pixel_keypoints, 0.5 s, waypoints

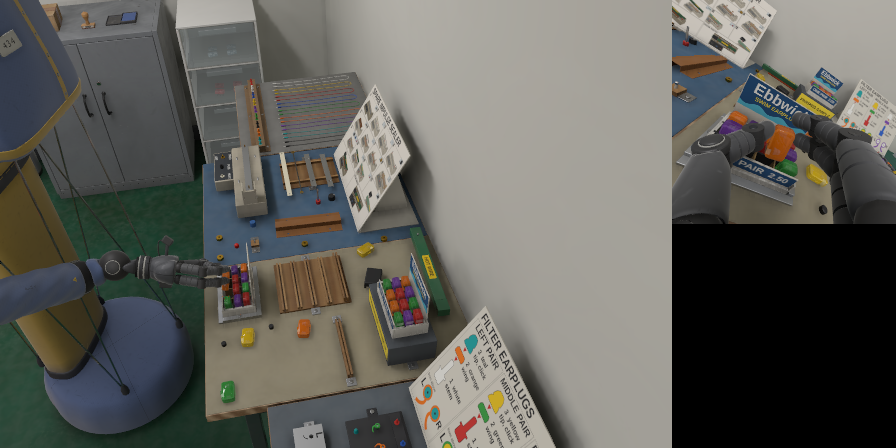R -301 126 1490, 97 8 21, 19 21 -96, 22, tips 0 -23 176, 15 19 177, -15 23 178. Base. Camera 1188, -3 -74 -67

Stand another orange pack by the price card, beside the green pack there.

R339566503385569498385573508t500504499i500500500m500493498 B500500500
